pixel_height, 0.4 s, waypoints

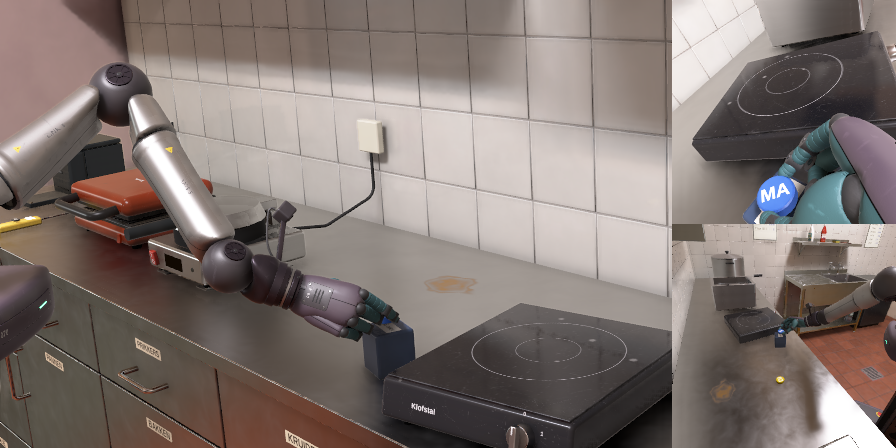R 18 556 1555, 62 56 55, 67 -1 -74, 18, tips 15 24 124, 15 69 125, 6 45 62, -10 42 56, -22 42 51. Camera 648, -2 26 97, 100 9 0

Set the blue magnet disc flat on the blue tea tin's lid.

R380321080500503500485t501512498i502489498m500499501r500499501l500500500
